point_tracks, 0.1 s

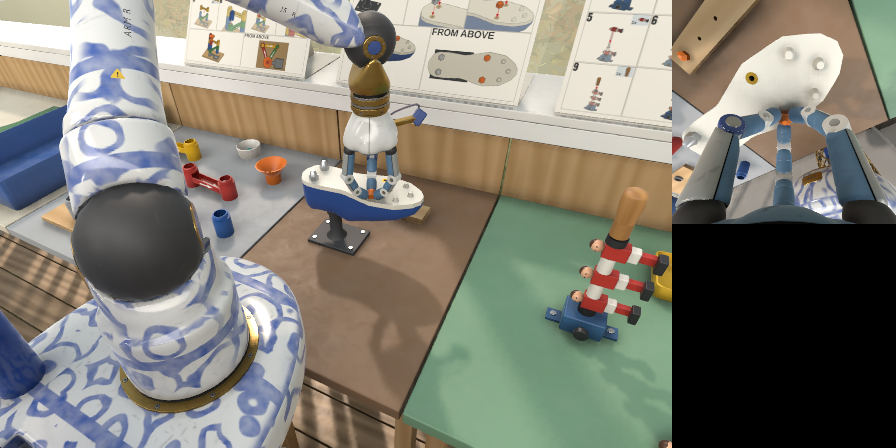R 62 -61 761, 6 78 63, -11 63 -77, 11, tips 0 -12 146, 12 8 146, -12 7 146. Base. Camera 589, -7 -79 -61
0: (369.4, 125.6, 0.686)
1: (370.5, 183.4, 0.772)
2: (369.7, 193.3, 0.749)
3: (0.000, -0.012, 0.146)
4: (0.012, 0.008, 0.146)
5: (-0.012, 0.007, 0.146)
base: (0.000, 0.000, 0.000)

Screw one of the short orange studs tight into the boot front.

0: (370.0, 125.8, 0.685)
1: (372.4, 185.6, 0.767)
2: (368.5, 191.6, 0.753)
3: (0.000, -0.001, 0.140)
4: (-0.001, -0.001, 0.138)
5: (0.003, -0.002, 0.137)
